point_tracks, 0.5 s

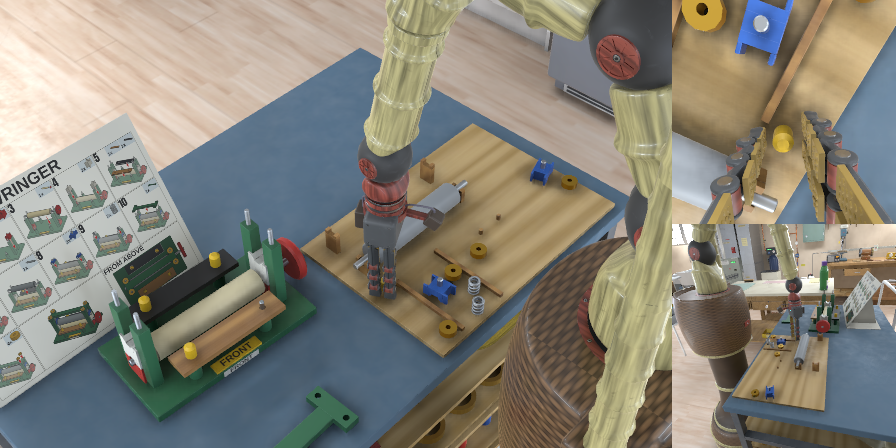R 85 92 1606, 4 70 71, -28 69 -66, 32. Base. Camera 2110, -4 -70 -71
0: (384.7, 228.0, 1.521)
1: (388.7, 266.1, 1.624)
2: (381.3, 288.5, 1.589)
base: (0.000, 0.000, 0.000)

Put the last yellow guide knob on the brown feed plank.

0: (384.7, 227.6, 1.521)
1: (387.2, 270.6, 1.616)
2: (383.0, 283.1, 1.597)
